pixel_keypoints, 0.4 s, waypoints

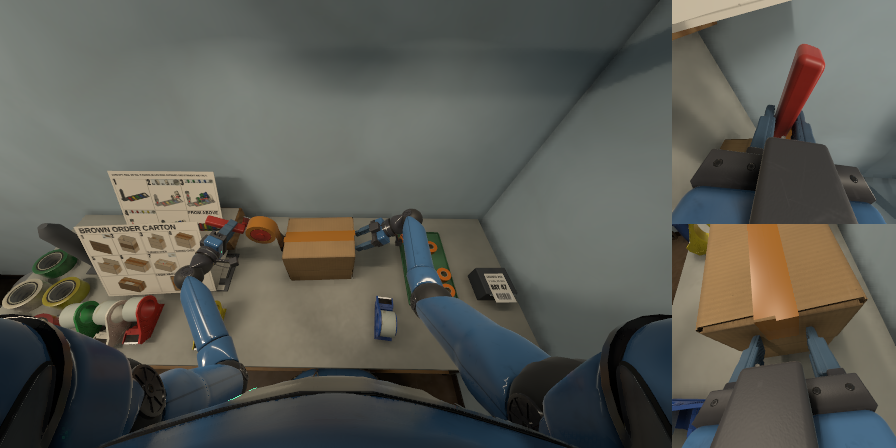R 89 67 896, -79 37 49, 1 -79 62, 60. L -379 9 819, 25 -67 70, 36 -60 -71, 26. Base. Head 0 52. Camera 904, 0 -61 -79

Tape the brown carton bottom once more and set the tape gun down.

R548507499 L382526440403489465401493440 B500500500
